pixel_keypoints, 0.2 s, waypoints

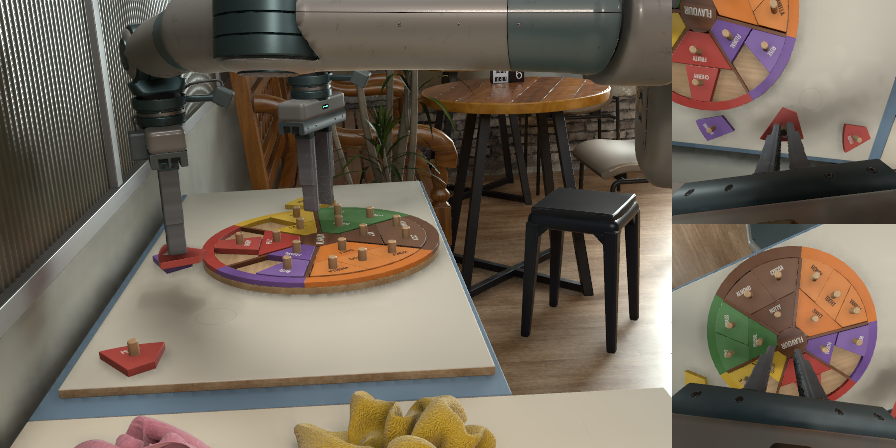R -28 -38 1326, 6 96 28, -49 28 -83, 36. L -219 26 1130, 6 96 29, 27 26 -93, 12. Base. Camera 1198, -6 -96 -29

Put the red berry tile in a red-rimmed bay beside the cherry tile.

R472340558486438556468450558 L352387541363513545360507535 B500500500
